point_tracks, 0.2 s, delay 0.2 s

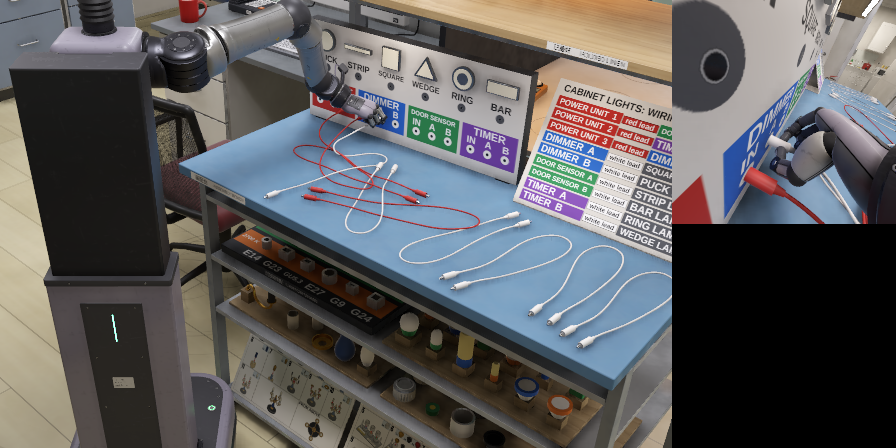R 111 -267 2145, 44 52 73, 76 22 -61, 1, tips 13 30 90, 15 48 92, 5 38 52, -8 36 47. Base. Camera 1796, 1 -85 -52
0: (357.7, 93.5, 2.057)
1: (373.7, 121.8, 2.151)
2: (379.9, 122.9, 2.139)
3: (0.013, 0.030, 0.090)
4: (0.015, 0.048, 0.092)
5: (0.005, 0.038, 0.052)
6: (-0.008, 0.036, 0.047)
base: (0.000, 0.000, 0.000)

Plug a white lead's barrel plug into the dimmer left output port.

0: (357.3, 93.2, 2.058)
1: (373.3, 121.3, 2.153)
2: (379.3, 122.4, 2.140)
3: (0.018, 0.051, 0.077)
4: (0.020, 0.026, 0.076)
6: (-0.009, 0.036, 0.047)
